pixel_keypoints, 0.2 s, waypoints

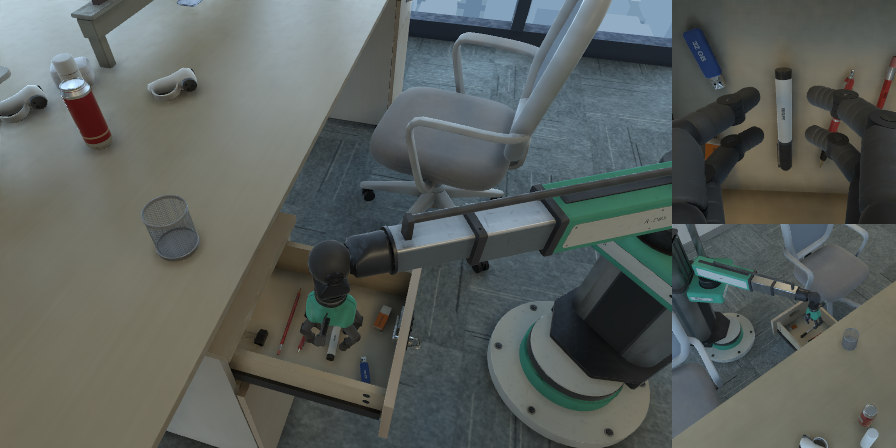R -7 229 932, 1 68 74, -98 -13 14, 35, tips 18 -26 147, 18 26 146, -18 26 146, -18 -26 146. Camera 1428, -1 -68 -74

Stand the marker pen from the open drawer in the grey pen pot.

R495623511508672511485666510i500500500m500500500r500500500
